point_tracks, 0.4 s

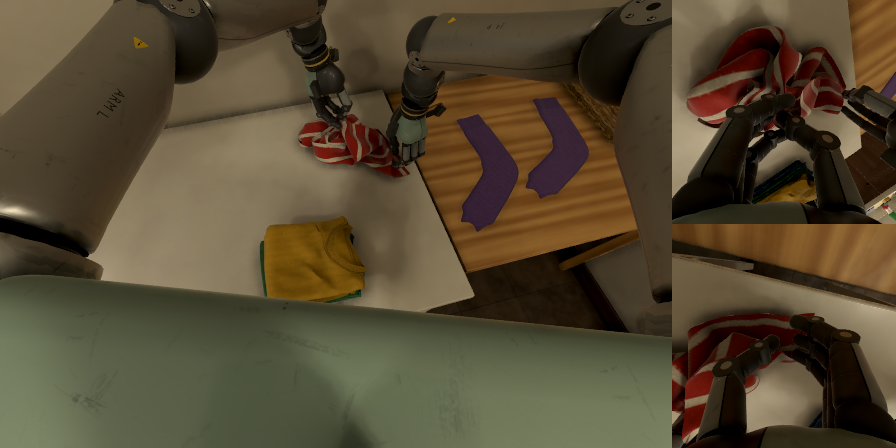R 166 -183 775, -1 44 90, 51 78 -37, 14, tips 0 -14 144, 23 15 147, 0 18 147, -23 15 146. L 9 -272 758, 32 52 79, 88 15 -45, 0, tips 0 -1 143, 23 2 143, 0 -15 149, -23 4 144. Base. Head 6 64. Camera 1489, 0 -43 -90
0: (408.8, 119.0, 0.668)
1: (394.2, 149.1, 0.782)
2: (401.9, 158.0, 0.769)
3: (0.000, -0.014, 0.144)
4: (0.023, 0.015, 0.147)
5: (0.000, 0.018, 0.147)
6: (-0.023, 0.015, 0.146)
10: (321.9, 74.1, 0.663)
11: (341.9, 117.0, 0.753)
12: (335.0, 117.1, 0.762)
13: (0.000, -0.001, 0.143)
14: (0.023, 0.002, 0.143)
15: (0.000, -0.015, 0.149)
16: (-0.023, 0.004, 0.144)
base: (0.000, 0.000, 0.000)
head: (0.098, 1.122)

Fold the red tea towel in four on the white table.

0: (409.8, 122.6, 0.674)
1: (392.4, 147.8, 0.795)
2: (406.9, 165.3, 0.769)
3: (0.000, -0.034, 0.145)
4: (0.023, 0.031, 0.146)
5: (0.000, 0.031, 0.147)
6: (-0.023, 0.031, 0.147)
10: (321.9, 74.1, 0.662)
11: (341.9, 117.0, 0.753)
12: (335.0, 117.1, 0.762)
13: (0.000, -0.010, 0.138)
14: (0.023, 0.003, 0.144)
15: (0.000, 0.001, 0.144)
